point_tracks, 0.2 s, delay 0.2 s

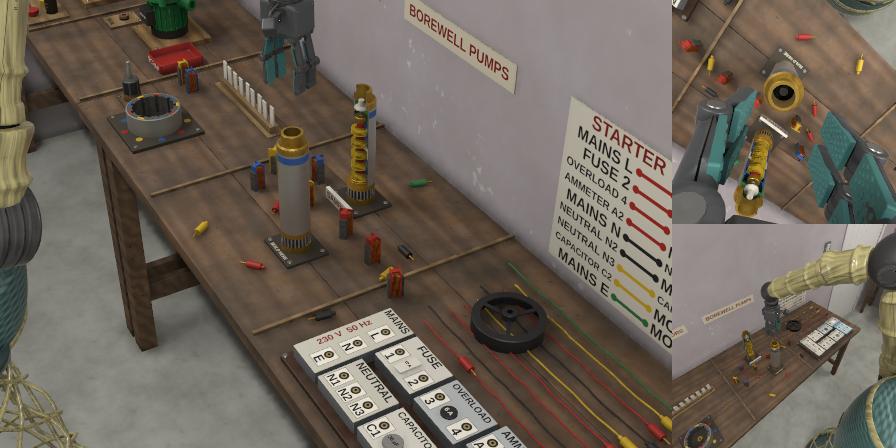R -81 -261 1810, 1 81 59, -79 -36 50, 56. Base. Camera 1248, -1 -80 -59
0: (286.2, 11.3, 1.739)
1: (305.4, 81.0, 1.791)
2: (272.3, 68.7, 1.829)
base: (0.000, 0.000, 0.000)

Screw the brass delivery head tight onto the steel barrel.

0: (285.9, -7.0, 1.720)
1: (305.1, 64.0, 1.772)
2: (271.6, 51.9, 1.810)
